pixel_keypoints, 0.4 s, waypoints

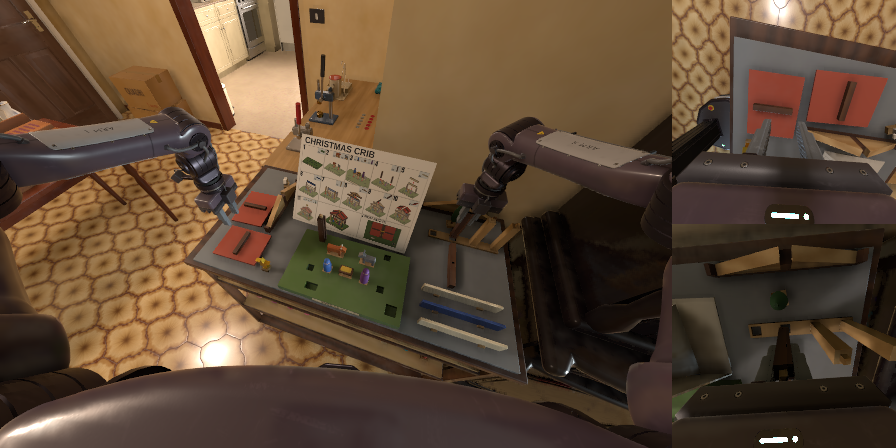R 403 -13 699, 0 61 79, 95 25 -19, 19. L -322 -25 685, 0 61 79, 24 -77 59, 36. Base. Head 4 52. Camera 671, 0 -61 -79

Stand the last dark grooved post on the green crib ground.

R640447453616490453623490466 L377443500 B500500500
